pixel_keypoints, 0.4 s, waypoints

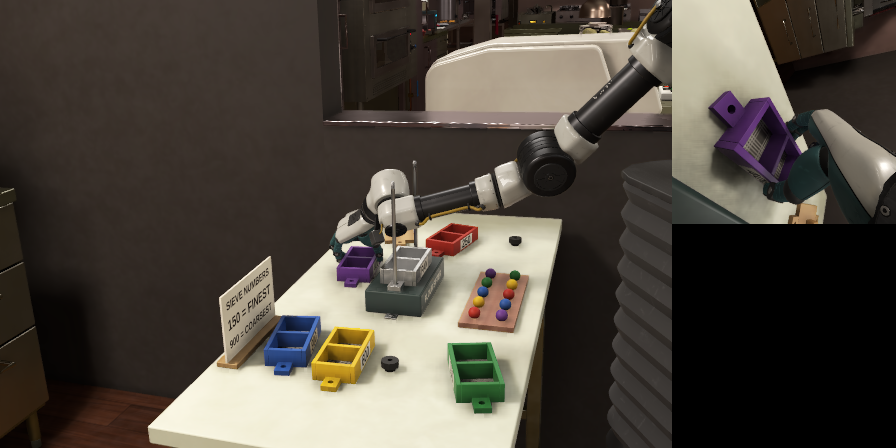R 56 74 1687, 25 65 72, -95 3 30, 67, tips 15 7 125, 24 88 125, 6 88 125, -10 40 63, -21 39 57. Base. Camera 1375, -5 -95 -31

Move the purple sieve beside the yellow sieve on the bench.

R499463497527515500495517496t502534495i499481499m499483497r500500496l501500498 B500500500
